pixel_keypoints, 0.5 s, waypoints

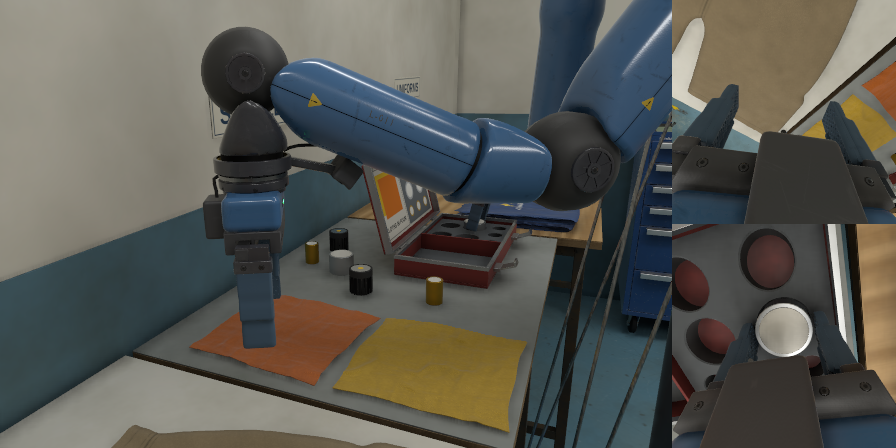R 380 -5 1424, -17 91 39, 51 -26 82, 63. L -72 83 518, 3 96 28, -6 -28 96, 94. Base. Camera 457, -3 -96 -28

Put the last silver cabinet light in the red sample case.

R651426497634495495643482500 L418447500 B500500500
